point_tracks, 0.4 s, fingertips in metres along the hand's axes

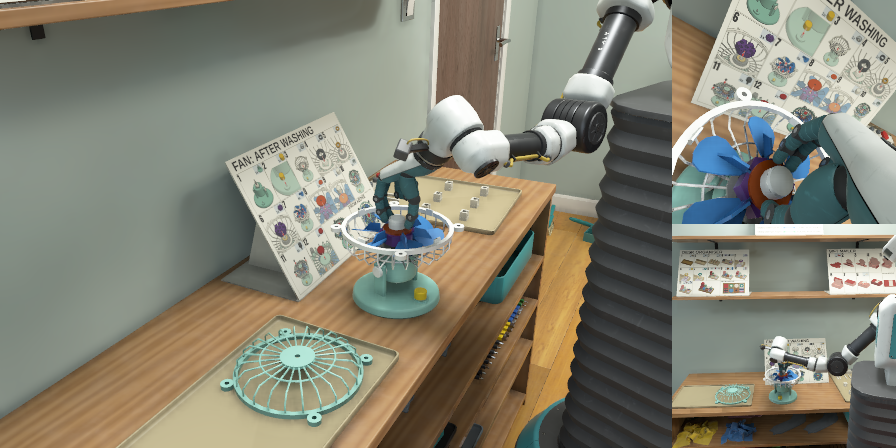R 114 -11 1141, 3 91 41, -67 -29 68, 37, tips 15 21 124, 24 73 125, 6 72 125, -10 40 66, -21 39 59. Base. Camera 627, -2 -91 -41
0: (397.9, 154.9, 1.092)
1: (408.4, 221.5, 1.121)
2: (385.8, 212.9, 1.160)
3 thumb: (0.015, 0.021, 0.124)
4 index: (0.024, 0.073, 0.125)
5 middle: (0.006, 0.072, 0.125)
6 ring: (-0.010, 0.040, 0.066)
7 little: (-0.021, 0.039, 0.059)
base: (0.000, 0.000, 0.000)

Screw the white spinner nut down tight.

0: (398.0, 154.9, 1.091)
1: (411.9, 216.1, 1.143)
2: (381.4, 217.7, 1.139)
4 index: (0.024, 0.073, 0.126)
5 middle: (0.006, 0.072, 0.124)
